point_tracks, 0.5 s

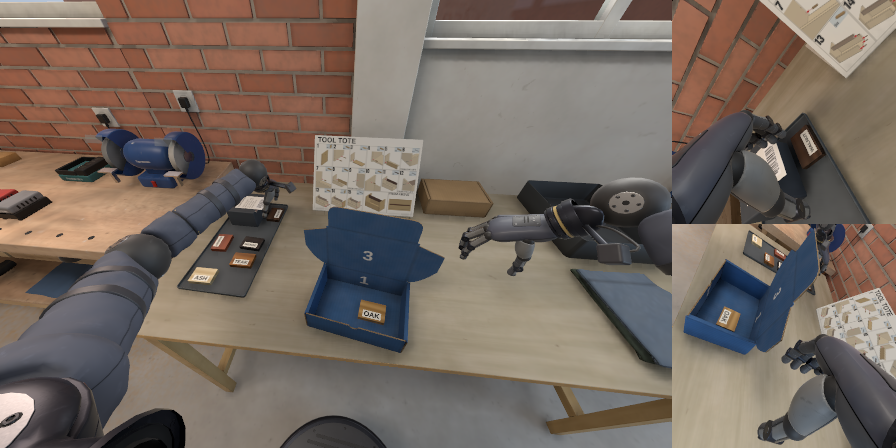R 336 83 496, 0 73 69, -86 -35 37, 80, tips 15 -1 125, 21 94 126, 4 94 126, -13 95 122, -28 96 107. L -240 -69 814, -24 69 69, -14 67 -72, 85, tips 15 3 124, 21 -96 126, 4 -96 125, -13 -97 121, -28 -98 106. Base. Head 11 43. Camera 616, 0 -73 -68
0: (516.9, 220.6, 0.413)
1: (512.9, 270.0, 0.477)
2: (462.7, 251.5, 0.514)
3: (0.015, -0.001, 0.125)
4: (0.021, 0.094, 0.126)
5: (0.004, 0.094, 0.126)
6: (-0.013, 0.095, 0.122)
7: (-0.028, 0.096, 0.107)
10: (270.2, 176.7, 0.732)
11: (263.6, 213.4, 0.776)
12: (273.8, 195.7, 0.852)
13: (0.015, 0.003, 0.124)
14: (0.021, -0.096, 0.126)
15: (0.004, -0.096, 0.125)
16: (-0.013, -0.097, 0.121)
17: (-0.028, -0.098, 0.106)
base: (0.000, 0.000, 0.000)
head: (0.200, 0.751)

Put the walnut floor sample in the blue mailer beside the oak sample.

0: (517.4, 220.8, 0.412)
1: (513.3, 270.3, 0.476)
2: (463.0, 251.8, 0.513)
6: (-0.013, 0.094, 0.122)
7: (-0.028, 0.095, 0.107)
10: (270.0, 176.6, 0.730)
11: (263.4, 213.3, 0.775)
12: (273.6, 195.5, 0.851)
15: (0.004, -0.097, 0.125)
16: (-0.013, -0.098, 0.121)
base: (0.058, 0.000, 0.000)
